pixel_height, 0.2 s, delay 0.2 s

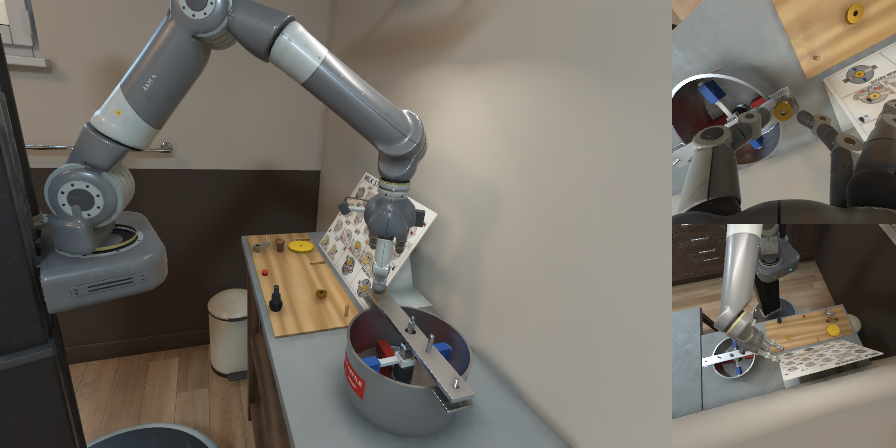R 124 355 655, 0 100 0, 21 0 98, 35, tips 0 -30 176, 30 125 157, 0 28 178, -30 124 157. Camera 525, 3 36 93, 100 -9 0

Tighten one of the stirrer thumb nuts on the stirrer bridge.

R380277166500402500501t500500500i500500500m500500500r500499501
